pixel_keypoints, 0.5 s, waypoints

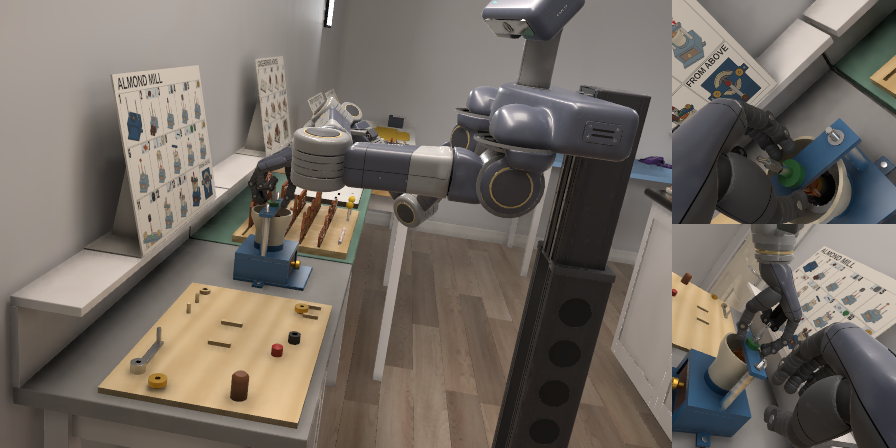R -73 -129 1536, -38 90 -20, -32 -33 -89, 20, tips 15 30 124, 21 64 125, 4 64 125, -12 65 122, -28 67 109. L -140 -53 1394, -14 93 33, 95 23 -23, 36, tips 15 -21 124, 24 -72 125, 6 -73 125, -10 -40 65, -21 -39 59. Base. Camera 549, 13 -95 -29

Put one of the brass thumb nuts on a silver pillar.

R488357500474426502466414498t500500500i500500499m500501499r500500500l500501500 L449348476456433476429424477t500502500i500498500m500498500r500500501l500500500 B500500500
